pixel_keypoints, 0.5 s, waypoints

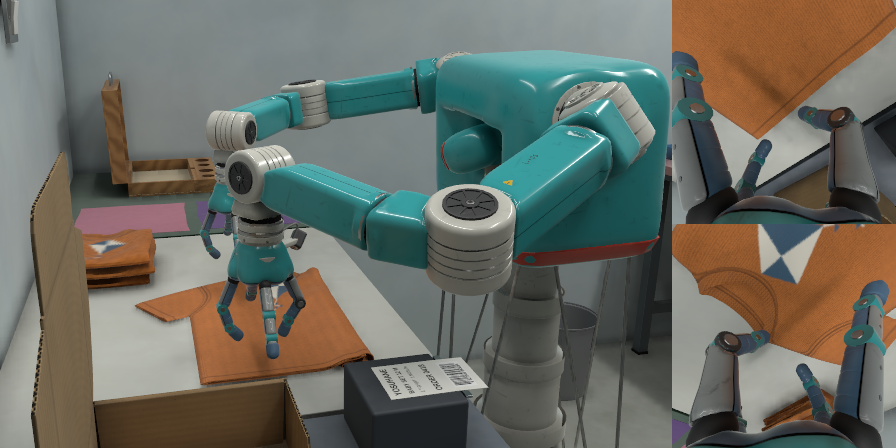R -182 48 1312, -2 96 26, -97 5 -25, 46, tips 0 -29 123, 92 0 112, 0 30 123, -94 0 111. L -101 142 991, -3 96 27, 97 -4 25, 45, tips 0 29 123, 96 0 108, 0 -30 123, -96 0 108. Base. Camera 484, 0 -96 -28

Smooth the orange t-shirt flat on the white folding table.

R388484507408578507374583509t500500500i504500496m500500500r497500497 L412587512439706512391715513t500501500i501500500m500500500r500500500 B500500500
